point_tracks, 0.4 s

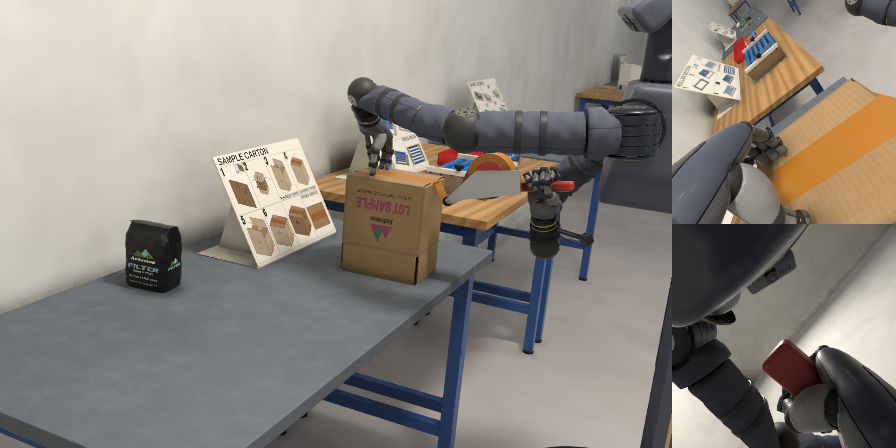R 468 -108 1800, -41 -31 -86, 25 -94 23, 0, tips 19 60 107, 20 40 77, 6 33 75, -8 29 72, -19 32 76. L 109 -143 2028, -6 96 28, -43 22 -87, 70, tips 16 -4 125, 21 -89 125, 5 -89 125, -12 -90 121, -27 -91 108. Base. Camera 1446, 7 -96 -27
0: (552.7, 193.5, 1.903)
1: (542.6, 179.2, 1.797)
2: (544.3, 170.9, 1.802)
3: (0.019, 0.060, 0.107)
4: (0.020, 0.040, 0.077)
5: (0.006, 0.033, 0.075)
6: (-0.008, 0.029, 0.072)
7: (-0.019, 0.032, 0.076)
10: (382.0, 119.3, 1.995)
11: (371.2, 169.4, 1.989)
12: (384.9, 163.7, 2.067)
13: (0.016, -0.004, 0.125)
14: (0.021, -0.089, 0.125)
15: (0.005, -0.089, 0.125)
16: (-0.012, -0.090, 0.121)
17: (-0.027, -0.091, 0.108)
base: (0.000, 0.000, 0.000)

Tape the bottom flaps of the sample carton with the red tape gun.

0: (561.8, 165.7, 1.888)
1: (548.7, 150.2, 1.786)
2: (549.3, 141.9, 1.791)
3: (0.022, 0.075, 0.095)
4: (0.019, 0.037, 0.069)
5: (0.006, 0.033, 0.068)
6: (-0.009, 0.028, 0.067)
7: (-0.015, 0.033, 0.072)
10: (380.9, 121.7, 1.997)
11: (370.2, 171.7, 1.990)
12: (383.7, 166.2, 2.068)
13: (0.015, -0.004, 0.125)
15: (0.004, -0.089, 0.126)
17: (-0.028, -0.092, 0.108)
